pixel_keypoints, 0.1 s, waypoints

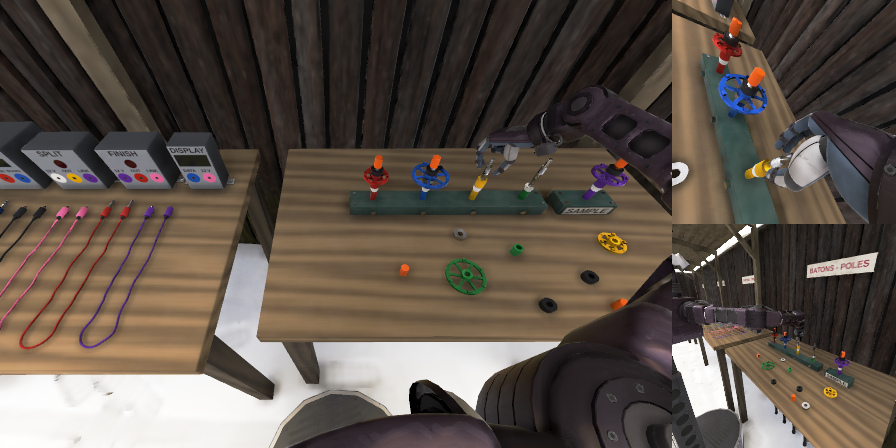R 353 -132 625, 1 61 79, -58 -64 50, 26, tips 12 19 104, 20 56 105, 6 60 105, -9 36 47, -18 35 43. Base. Camera 557, 0 -62 -79

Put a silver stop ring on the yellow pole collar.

R682337443668425440640400462t500488500i500515500m500510501r500498506l501498505 B500500500
